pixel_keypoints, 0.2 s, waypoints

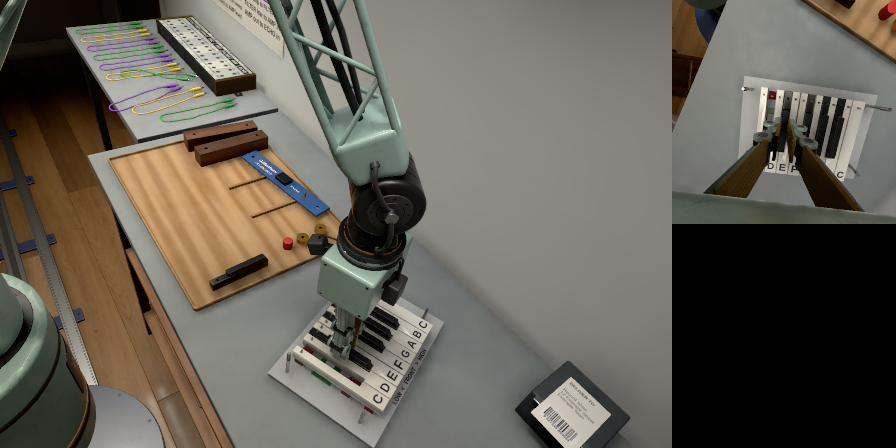R 14 200 762, -13 72 68, 53 -53 66, 12. Base. Camera 732, 13 -72 -69

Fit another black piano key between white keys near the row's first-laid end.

R519611500501687496513662504 B500500500
